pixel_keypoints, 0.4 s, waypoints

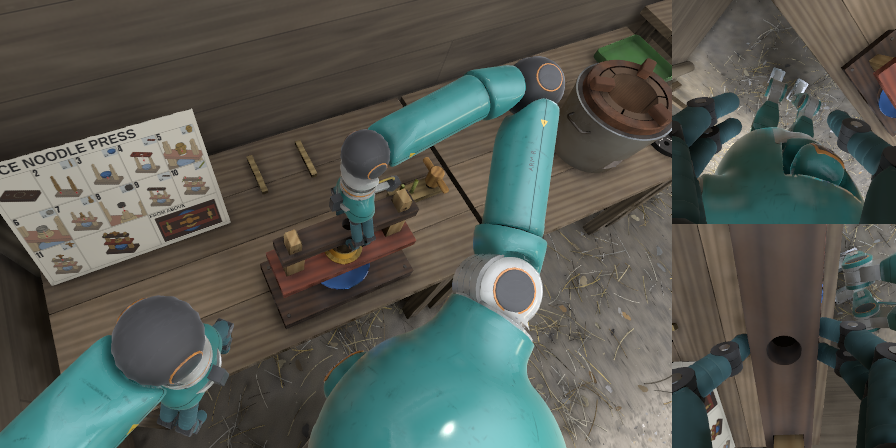R 23 4 856, -8 45 89, 43 82 -37, 47, tips 0 -33 145, 12 32 146, -12 32 146. L -167 201 576, -9 45 89, 34 -82 45, 71, tips 0 45 146, 12 -43 147, -12 -43 147. Base. Camera 1020, 9 -44 -89

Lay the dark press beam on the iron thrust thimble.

R519446480502467487522523479t500490500i500510500m500510500 L352705500388677502353784498t500500500i500500500m500500500 B500500500
